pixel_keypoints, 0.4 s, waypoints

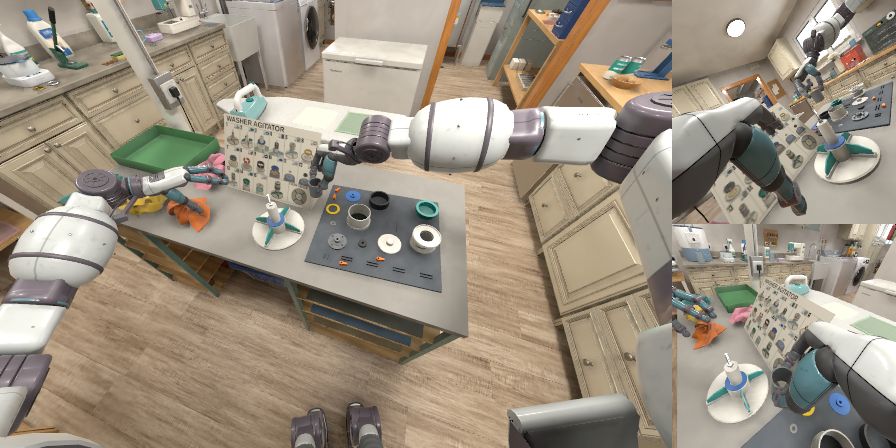R -61 -133 714, -42 67 61, -37 -74 57, 21, tips 21 29 153, 23 86 155, 9 55 79. L -413 -96 738, 52 27 81, -70 67 23, 119, tips 21 14 152, 30 -130 154, 6 -130 154. Base. Head -6 52. Camera 701, 0 -61 -79

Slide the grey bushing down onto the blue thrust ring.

R438377434429435446428426435t502518496i502482496m500500500 L334433501t500500500i500500500m500500500 B500500500
